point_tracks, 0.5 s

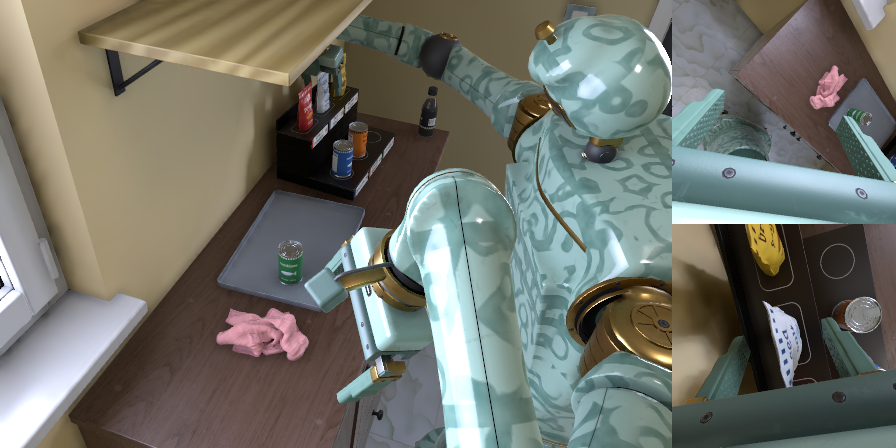R -32 -338 1368, 10 50 86, 91 31 -29, 71. L 3 115 574, -43 55 71, -20 -83 52, 110. Base. Camera 1609, 5 -77 -63
0: (315.5, 46.9, 1.264)
1: (305.4, 80.3, 1.381)
2: (339.0, 89.2, 1.354)
10: (397.5, 278.7, 0.489)
11: (325.6, 279.0, 0.608)
12: (351.5, 397.7, 0.541)
base: (0.000, 0.000, 0.000)

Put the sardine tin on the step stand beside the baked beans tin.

0: (311.8, 40.7, 1.236)
1: (301.5, 75.0, 1.353)
2: (336.0, 83.8, 1.328)
10: (397.9, 278.6, 0.489)
11: (325.8, 278.9, 0.608)
12: (351.7, 397.6, 0.541)
